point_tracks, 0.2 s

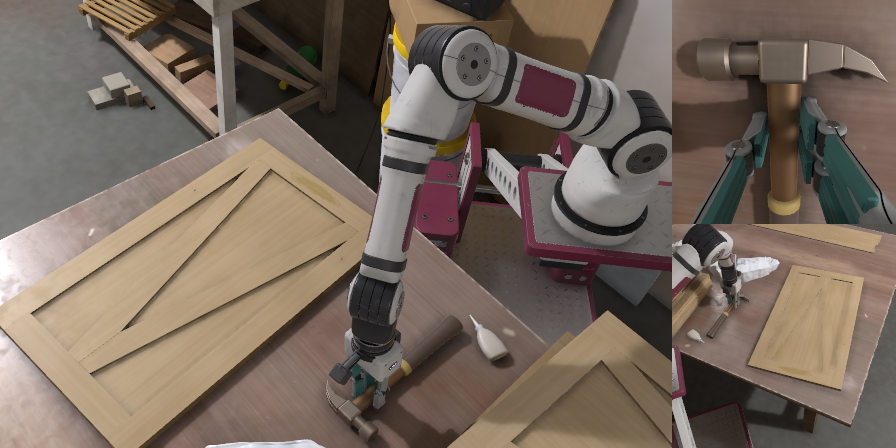R 59 281 1258, 1 71 70, -69 -51 52, 24. Camera 1145, 7 -66 -75
0: (372.3, 348.5, 1.173)
1: (379.7, 399.3, 1.246)
2: (361.0, 382.9, 1.269)

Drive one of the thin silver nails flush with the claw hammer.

0: (372.5, 349.8, 1.176)
1: (375.7, 396.2, 1.254)
2: (366.7, 388.3, 1.266)
